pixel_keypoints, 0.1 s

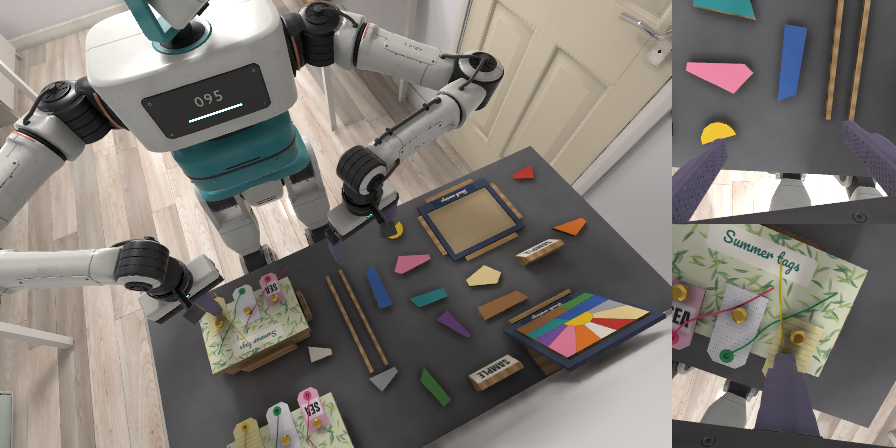R -260 180 723, 9 46 88, -79 57 -22, 0. L 62 37 758, 9 47 88, -80 55 -22, 128. Base. Camera 1598, -9 -47 -88

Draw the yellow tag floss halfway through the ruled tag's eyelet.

R352600500386616502371631498 L525484500 B500500500
